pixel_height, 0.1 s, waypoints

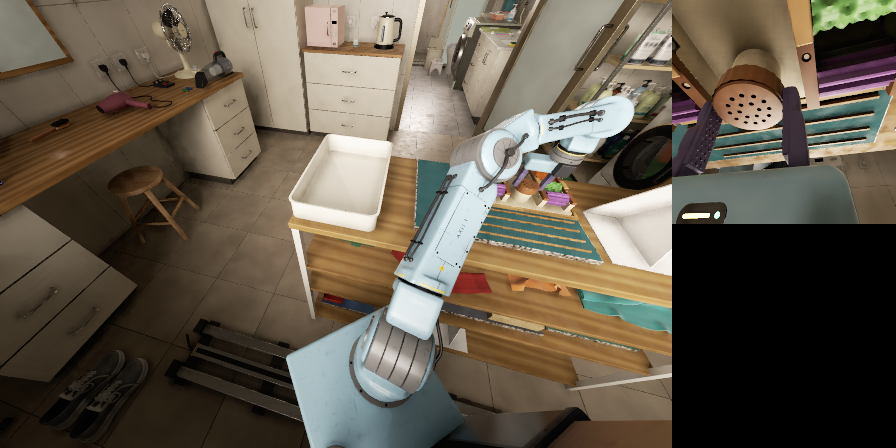R 600 417 522, 0 100 0, 96 0 -29, 55. Base. Camera 493, 0 75 66, 100 0 0

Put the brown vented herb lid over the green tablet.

R539186074500533500490 B500500500
